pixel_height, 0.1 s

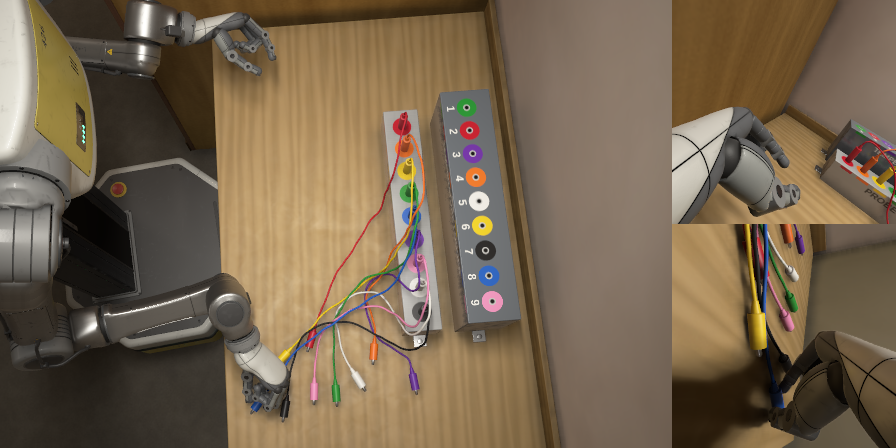R -158 1444 4, -29 71 -65, 91 0 -41, 10, tips 16 32 134, 16 69 135, 7 47 80, -11 44 71. L -152 1299 658, 66 51 -56, -65 0 -76, 12, tips 15 -30 134, 17 -71 135, 7 -47 80, -11 -44 71. Base. Camera 1460, -1 97 24, 100 1 0

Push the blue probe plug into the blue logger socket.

R259399012500500500503t499498500i499502500m500500500r500500500 L262060161500500500499t500499500i500500500m500500500r500500500 B500500500
